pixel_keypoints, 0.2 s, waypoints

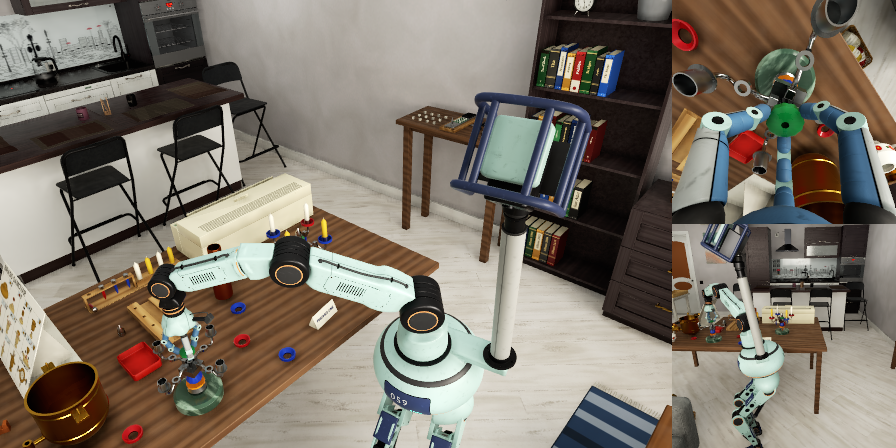R -435 366 1434, 7 85 52, -50 48 -72, 38, tips 0 -26 146, 24 14 146, -23 13 146. Base. Camera 1230, -6 -85 -52

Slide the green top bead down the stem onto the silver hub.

R342644503357682500347696507t500513495i484491493m516491492 B500500500
